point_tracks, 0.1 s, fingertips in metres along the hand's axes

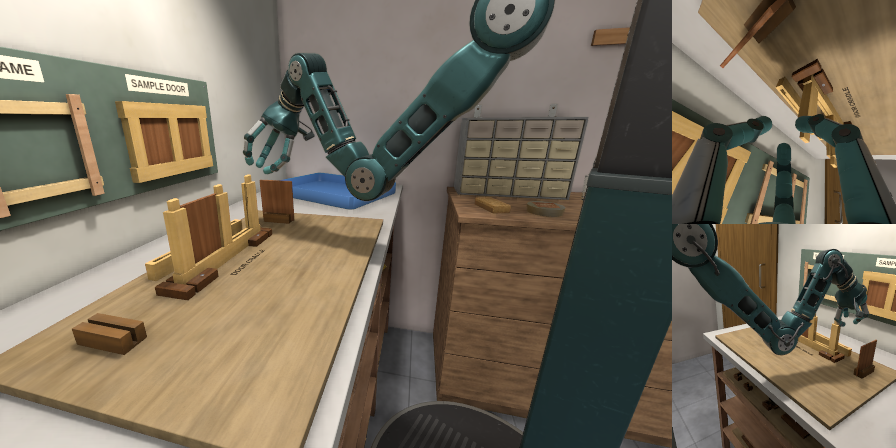R -188 -150 762, -49 85 16, 19 28 -94, 33, tips 0 -25 152, 21 12 153, -21 12 153. Base. Camera 1118, -1 -95 -32
0: (281.6, 118.2, 0.742)
1: (259.5, 161.2, 0.787)
2: (258.5, 163.4, 0.737)
3 thumb: (0.000, -0.025, 0.152)
4 index: (0.021, 0.012, 0.153)
5 middle: (-0.021, 0.012, 0.153)
base: (0.000, 0.000, 0.000)

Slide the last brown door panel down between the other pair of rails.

0: (285.8, 122.3, 0.765)
1: (266.6, 163.4, 0.821)
2: (262.7, 166.1, 0.771)
